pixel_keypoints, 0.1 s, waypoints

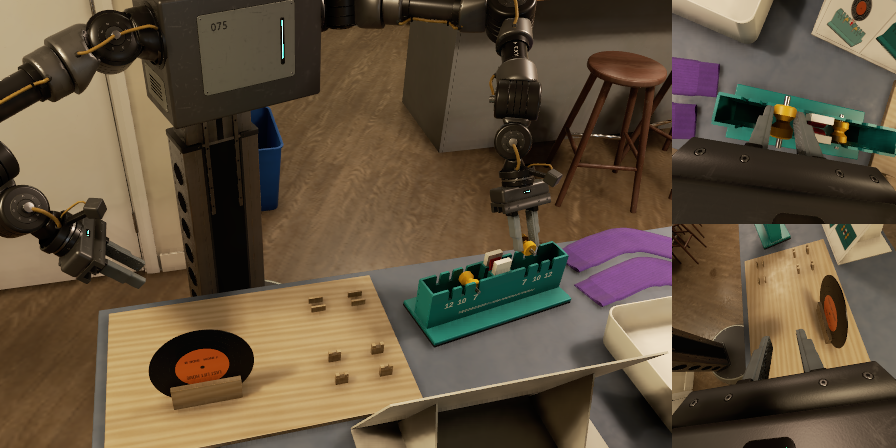R -333 80 1070, 66 47 58, 25 59 -76, 34. L 383 38 1295, 17 97 16, -92 22 -34, 29. Base. Camera 956, 3 -79 -61

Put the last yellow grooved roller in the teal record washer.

R236522500301556500302587500 L679446505683534508690531501 B500500500
